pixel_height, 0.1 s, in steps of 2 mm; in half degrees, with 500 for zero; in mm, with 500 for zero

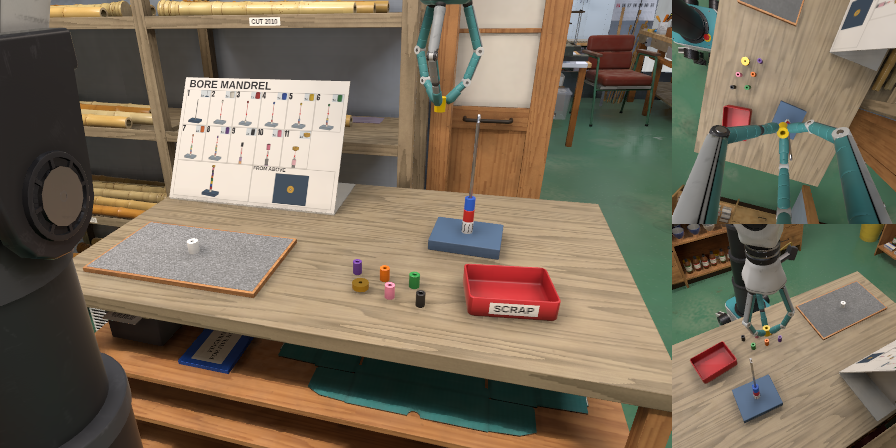R 171 166 821, 0 100 0, 46 -1 89, 13, tips 0 -15 198, 10 6 198, -11 6 198. Camera 1210, -1 43 90, 100 2 0

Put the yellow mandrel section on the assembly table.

R410136491500500501487t500513496i485488493m515490493
